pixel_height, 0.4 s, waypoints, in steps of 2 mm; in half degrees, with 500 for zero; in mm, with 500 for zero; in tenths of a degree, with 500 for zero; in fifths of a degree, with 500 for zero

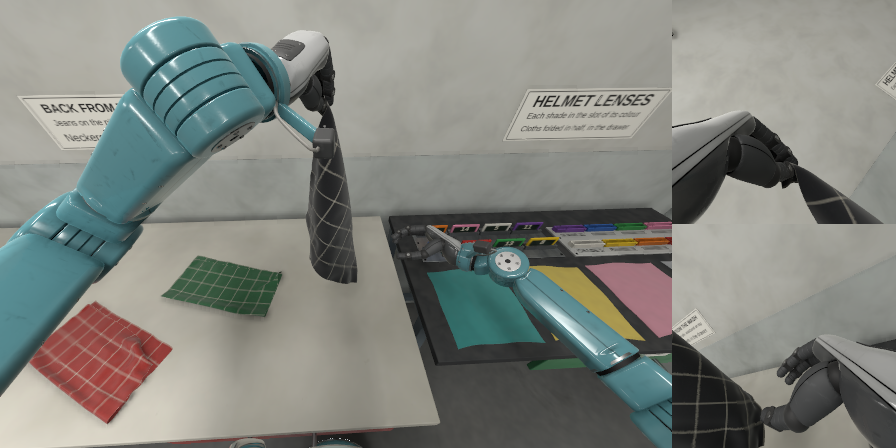R 160 436 398, -94 34 0, 0 0 100, 44, tips 15 17 124, 22 76 125, 4 76 125. L -19 100 390, 20 67 72, -26 74 -62, 0, tips 15 -43 124, 21 -51 125, 5 -50 125. Base. Head 0 42. Camera 1502, 0 67 74, 100 0 0

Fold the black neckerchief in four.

R399245533500499499499t500500500i500500500m500500500 L321101701498526499500t504472486i498519491m500509496 B500501500 E500501
